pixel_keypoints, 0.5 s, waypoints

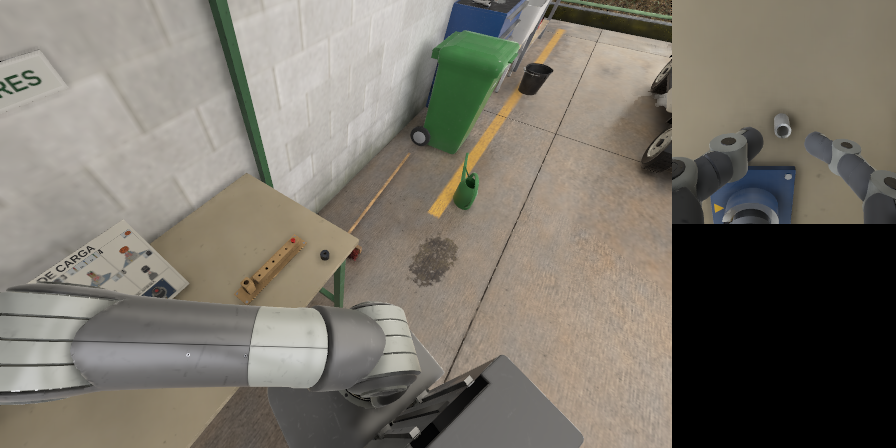R -512 384 819, -5 57 82, -80 -51 30, 35, tips 0 -30 175, 30 120 161, 0 28 178, -30 124 157. Base. Camera 942, 0 -60 -80

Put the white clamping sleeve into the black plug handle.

R306684516331704516322689512t500500500i500502498m500500500r500500500 B500500500
